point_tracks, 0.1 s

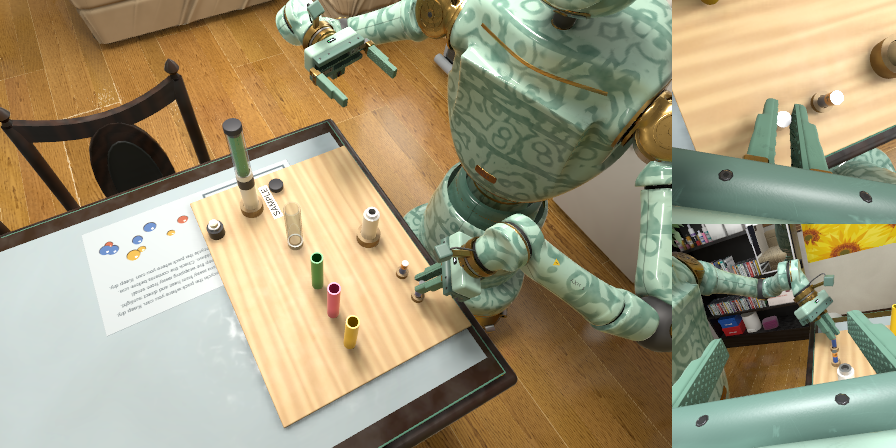R 57 -258 809, 63 71 -32, -78 54 -32, 110. L 168 114 849, -56 41 72, 9 -84 54, 13. Base. Camera 1568, 2 -54 -84
0: (325.5, 45.6, 0.847)
1: (391.6, 68.3, 0.830)
2: (338.5, 99.4, 0.788)
10: (469.7, 260.6, 0.763)
11: (421.3, 274.3, 0.858)
12: (421.6, 289.8, 0.840)
base: (0.000, 0.000, 0.000)

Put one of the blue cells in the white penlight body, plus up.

10: (459.1, 254.8, 0.741)
11: (412.1, 271.3, 0.837)
12: (412.5, 285.7, 0.821)
